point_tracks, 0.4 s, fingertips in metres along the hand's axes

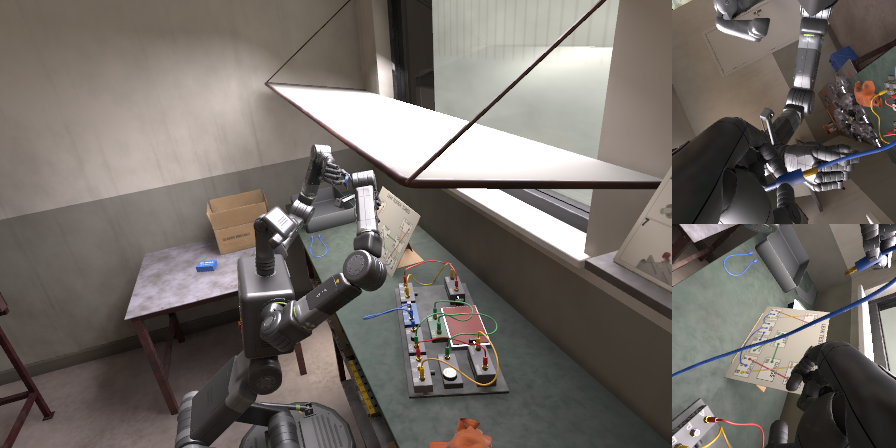R 138 -15 1494, 46 76 46, -25 -39 89, 18, tips 17 24 107, 17 71 108, 7 44 74, -10 40 64, -21 39 59. L 43 -161 1561, 84 37 -41, 54 -42 73, 0, tips 18 -35 106, 19 -56 108, 7 -45 63, -10 -43 56, -22 -42 50. Base. Camera 1025, -13 -90 -42
0: (359.3, 192.2, 1.439)
1: (375.5, 220.9, 1.477)
2: (372.0, 216.9, 1.511)
3 thumb: (0.017, 0.024, 0.107)
4 index: (0.017, 0.071, 0.108)
5 middle: (0.007, 0.044, 0.074)
6 ring: (-0.010, 0.040, 0.064)
7 little: (-0.021, 0.039, 0.059)
10: (320.0, 169.8, 1.610)
11: (347.8, 179.1, 1.568)
12: (345.0, 181.0, 1.554)
13 thumb: (0.018, -0.035, 0.106)
14 index: (0.019, -0.056, 0.108)
15 middle: (0.007, -0.045, 0.063)
16 ring: (-0.010, -0.043, 0.056)
17 little: (-0.022, -0.042, 0.050)
base: (0.000, 0.000, 0.000)

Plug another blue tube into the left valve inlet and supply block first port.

0: (360.0, 192.3, 1.434)
1: (376.3, 221.2, 1.471)
2: (372.7, 217.0, 1.506)
3 thumb: (0.017, 0.023, 0.107)
6 ring: (-0.010, 0.040, 0.066)
7 little: (-0.021, 0.040, 0.059)
10: (320.2, 169.8, 1.610)
11: (348.0, 179.0, 1.569)
12: (345.2, 180.9, 1.554)
13 thumb: (0.020, -0.055, 0.093)
14 index: (0.023, -0.036, 0.094)
16 ring: (-0.011, -0.042, 0.056)
